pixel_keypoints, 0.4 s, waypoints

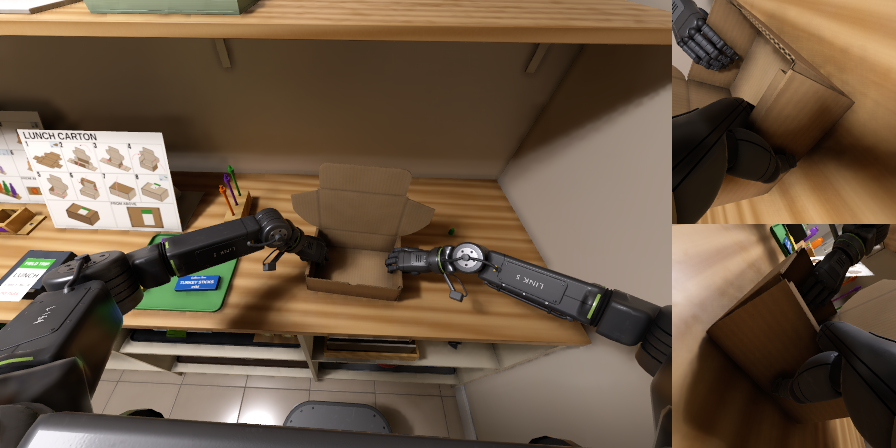R 173 131 683, -14 39 91, -97 -24 -5, 8, tips 12 38 104, 17 59 104, 4 59 104, -11 59 102, -24 64 91. L -70 106 704, -13 39 91, -98 -18 -6, 3, tips 12 -39 103, 17 -55 103, 4 -55 103, -11 -55 101, -23 -55 91. Base. Head 3 50. Camera 633, 0 -65 -76

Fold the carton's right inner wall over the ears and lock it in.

R580551506565569505558567506t503514494i500499500m500500500r500498499l501497501 L478534505473553505478554504t508464472i500518494m500508498r500505499l500500500 B500500500
